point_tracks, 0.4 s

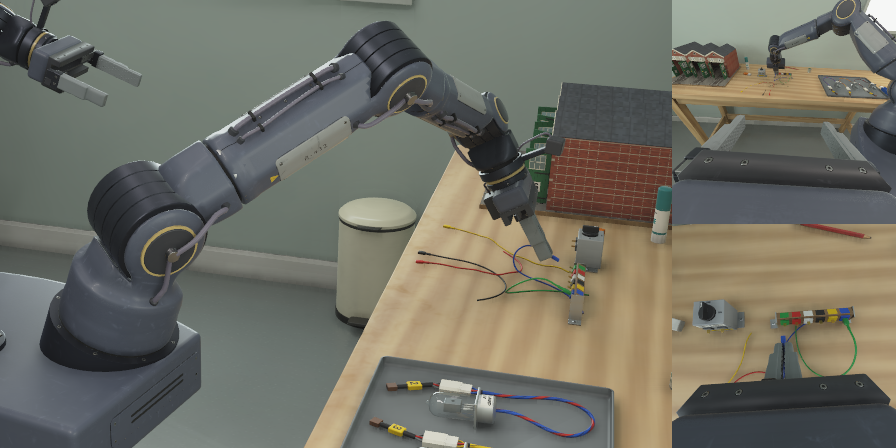R 314 40 1584, 47 86 20, -23 34 -91, 3. L -337 -210 1607, 90 43 -8, -26 36 -89, 110. Camera 1504, 3 -94 -35
0: (507.9, 180.4, 1.560)
1: (542.6, 246.8, 1.595)
2: (541.9, 252.1, 1.574)
10: (47.0, 53.9, 1.617)
11: (95.9, 97.4, 1.549)
12: (133.6, 76.3, 1.665)

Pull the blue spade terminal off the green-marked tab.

0: (511.6, 178.2, 1.587)
1: (533.9, 246.0, 1.631)
2: (535.1, 250.7, 1.612)
10: (46.9, 53.9, 1.617)
11: (95.9, 97.4, 1.549)
12: (133.6, 76.3, 1.665)
